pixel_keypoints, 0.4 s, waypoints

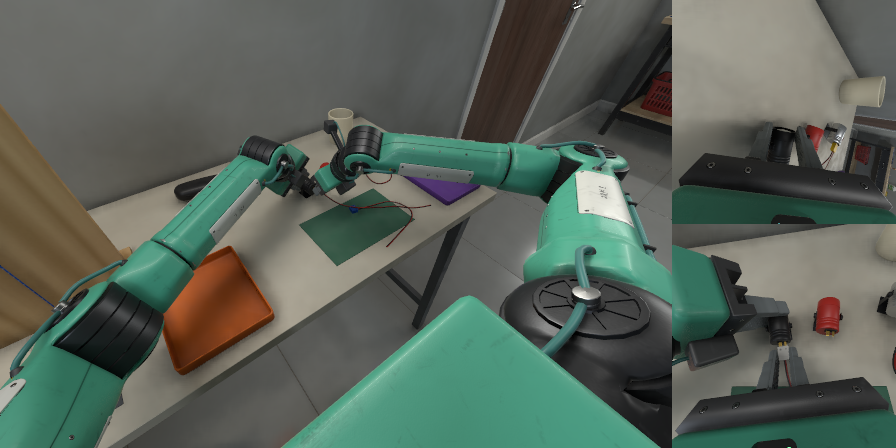R -37 -90 746, -43 25 87, 72 -48 50, 15. L -95 -117 782, 22 6 97, 56 -83 -7, 34. Camera 1305, 0 -71 -70

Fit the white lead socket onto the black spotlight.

R504415505480447510486441499 L446416501465428502461437499
